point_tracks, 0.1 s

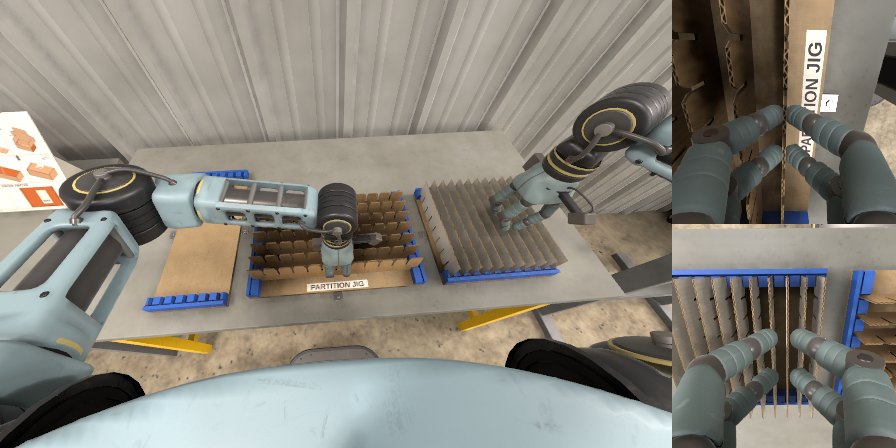R 354 -13 473, 0 55 84, -100 6 -5, 9, tips 19 -12 131, 19 13 131, -19 13 131, -19 -13 131. L 1 98 560, 0 54 84, 9 84 -54, 0, tips 19 8 130, 19 -7 131, -19 -8 131, -19 8 131. Base. Head -4 57. Camera 593, 0 -54 -84
0: (553.7, 175.0, 0.373)
1: (513.7, 216.5, 0.474)
2: (500.2, 217.4, 0.472)
3: (0.019, -0.012, 0.131)
4: (0.019, 0.013, 0.131)
5: (-0.019, 0.013, 0.131)
6: (-0.019, -0.013, 0.131)
10: (335.8, 239.2, 0.459)
11: (335.8, 266.9, 0.554)
12: (335.1, 259.2, 0.565)
13: (0.019, 0.008, 0.130)
14: (0.019, -0.007, 0.131)
15: (-0.019, -0.008, 0.131)
16: (-0.019, 0.008, 0.131)
base: (0.000, 0.000, 0.000)
head: (-0.070, 0.997)

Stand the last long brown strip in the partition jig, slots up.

0: (553.5, 174.9, 0.372)
1: (513.7, 216.5, 0.474)
2: (500.1, 217.4, 0.472)
10: (335.4, 239.2, 0.459)
11: (335.6, 268.2, 0.553)
12: (334.7, 257.9, 0.567)
13: (0.019, 0.013, 0.130)
14: (0.019, -0.012, 0.131)
15: (-0.019, -0.013, 0.131)
16: (-0.019, 0.013, 0.131)
